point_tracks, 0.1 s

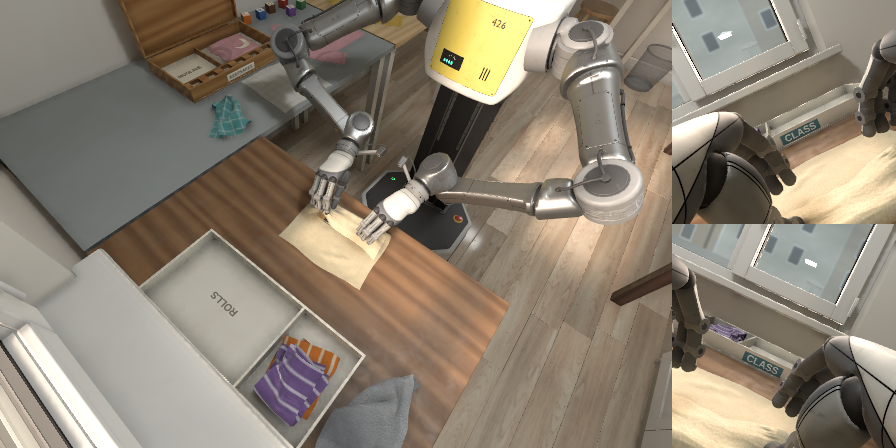R -16 -49 907, -18 90 38, -51 25 -82, 33, tips 15 27 134, 25 76 136, 7 76 135, -12 75 132. L 81 17 873, -51 62 60, 54 -30 78, 29, tips 15 -28 134, 25 -74 135, 7 -74 135, -11 -72 131. Base. Camera 774, 6 -56 -83
0: (337.2, 162.1, 0.861)
1: (334.1, 203.2, 0.929)
2: (323.7, 207.2, 0.885)
3: (0.015, 0.027, 0.134)
4: (0.025, 0.076, 0.136)
5: (0.007, 0.076, 0.135)
6: (-0.012, 0.075, 0.132)
10: (394.3, 199.3, 0.802)
11: (370.3, 226.7, 0.892)
12: (361.5, 232.6, 0.854)
13: (0.015, -0.028, 0.134)
14: (0.025, -0.074, 0.135)
15: (0.007, -0.074, 0.135)
16: (-0.011, -0.072, 0.131)
base: (0.000, 0.000, 0.000)

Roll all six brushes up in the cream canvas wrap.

0: (340.9, 161.4, 0.875)
1: (334.4, 203.7, 0.931)
2: (325.8, 205.5, 0.888)
3: (0.015, 0.028, 0.134)
4: (0.025, 0.073, 0.135)
5: (0.007, 0.074, 0.135)
6: (-0.012, 0.073, 0.132)
10: (397.1, 197.9, 0.813)
11: (370.3, 227.0, 0.893)
12: (363.3, 231.0, 0.857)
13: (0.015, -0.032, 0.133)
14: (0.025, -0.072, 0.135)
15: (0.007, -0.073, 0.135)
16: (-0.011, -0.071, 0.131)
